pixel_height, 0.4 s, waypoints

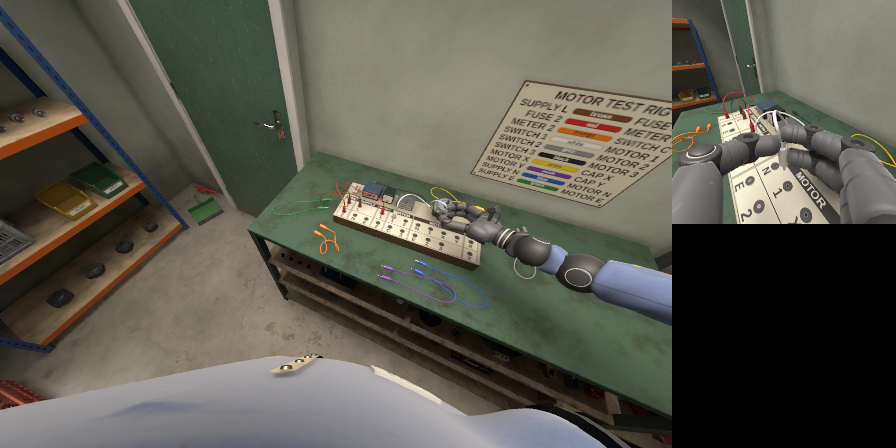R 371 582 515, -54 28 79, 84 13 53, 2, tips 0 -15 159, 15 5 160, -15 14 161. Base. Camera 749, 0 79 62, 100 1 0

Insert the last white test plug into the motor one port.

R435217116508517505498t500506497i500496498m500494497 B500500500
